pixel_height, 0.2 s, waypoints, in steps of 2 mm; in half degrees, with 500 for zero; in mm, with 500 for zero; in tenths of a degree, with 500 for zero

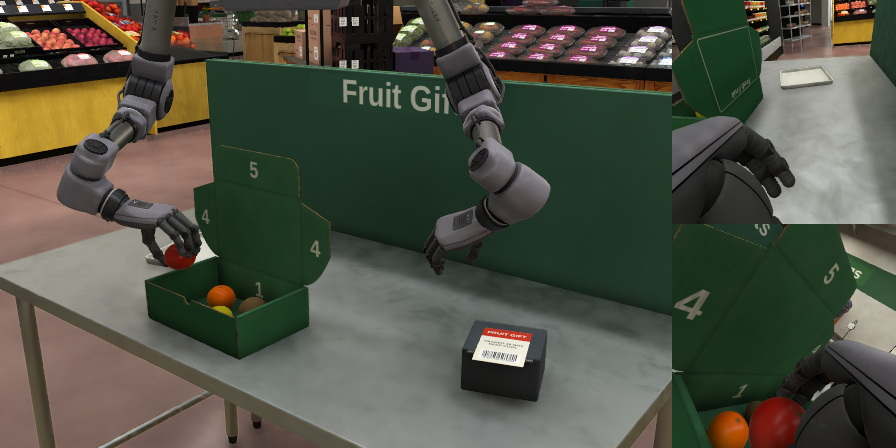R -314 496 1363, 40 92 -4, 91 -40 -9, 52, tips 16 15 125, 24 81 125, 5 83 125, -13 76 122, -34 77 109. L 216 497 1325, 6 88 47, 98 3 -19, 36, tips 15 -22 124, 23 -73 126, 5 -72 125, -13 -72 122, -34 -73 109. Base. Camera 1423, -1 31 95, 100 2 0

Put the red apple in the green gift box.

R186270451500510499485t501511499i500495500m500495499r499501500 L454255463500500500501t500500500i500500499r500500500l500500500 B500500500
